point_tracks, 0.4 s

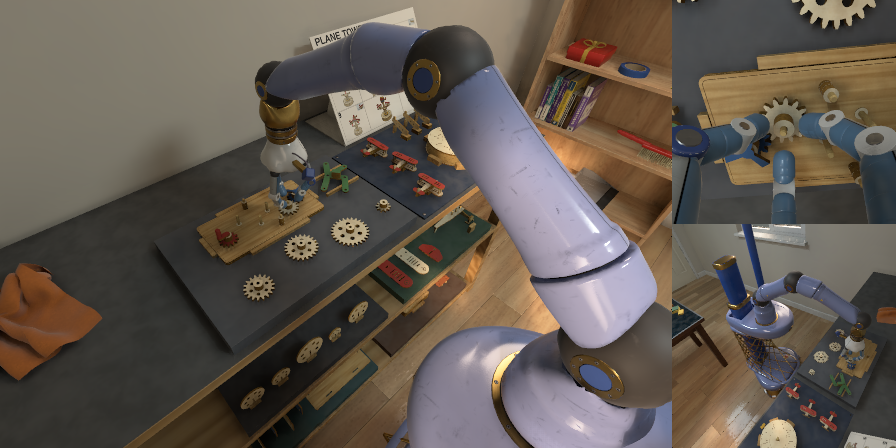R -105 -61 809, -2 71 71, -99 6 -9, 26, tips 0 -21 146, 19 11 147, -18 11 147. Base. Camera 606, 0 -71 -71
0: (282.4, 148.6, 0.725)
1: (297.5, 194.5, 0.811)
2: (276.2, 195.7, 0.807)
3: (0.000, -0.021, 0.146)
4: (0.019, 0.011, 0.147)
5: (-0.018, 0.011, 0.147)
base: (0.000, 0.000, 0.000)

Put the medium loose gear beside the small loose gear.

0: (268.5, 159.7, 0.648)
1: (286.6, 208.1, 0.737)
2: (263.2, 211.6, 0.729)
5: (-0.018, 0.010, 0.147)
